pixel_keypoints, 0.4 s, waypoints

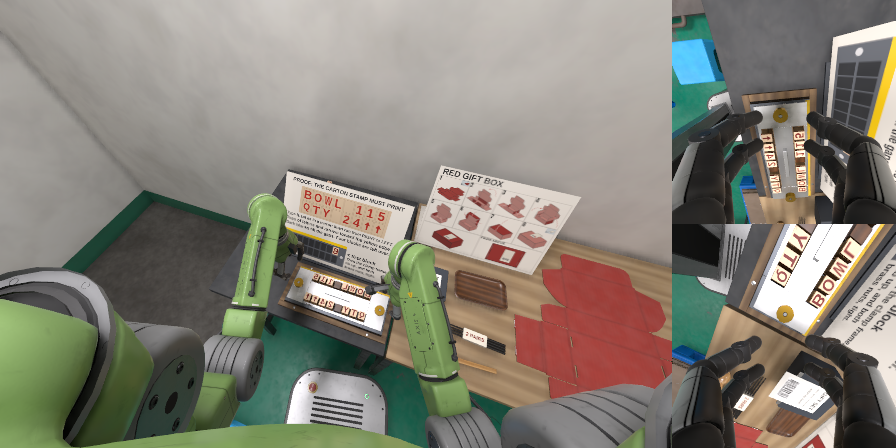R 168 217 727, 5 56 83, -20 -81 56, 48, tips 19 -32 146, 18 32 147, -18 32 147, -18 -32 146. L -146 122 781, 4 59 81, 45 -73 51, 48, tips 19 32 146, 18 -32 146, -18 -32 147, -18 33 147. Base. Head 8 55. Camera 1675, 0 -57 -82

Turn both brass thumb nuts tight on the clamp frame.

R575579462568625462559585471t500500500i500500500m500500500r500500500 L438515486453533493439562486t500500500i500499500m500501500r500499500 B500500501
